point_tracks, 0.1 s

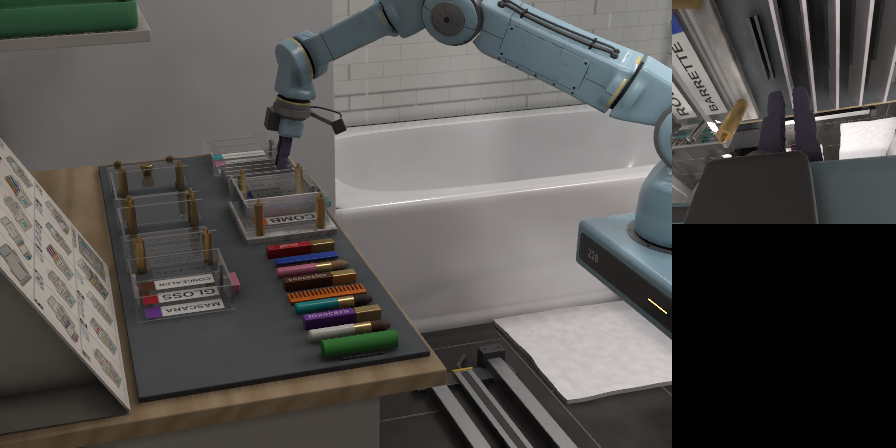R -100 -116 1795, -20 92 32, -27 -37 89, 8. Base. Camera 665, -1 -92 -39
0: (293.0, 97.4, 1.756)
1: (282.5, 162.5, 1.783)
2: (279.3, 157.8, 1.807)
base: (0.000, 0.000, 0.000)

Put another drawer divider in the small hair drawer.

0: (293.1, 97.4, 1.757)
1: (282.7, 162.7, 1.782)
2: (279.2, 157.8, 1.808)
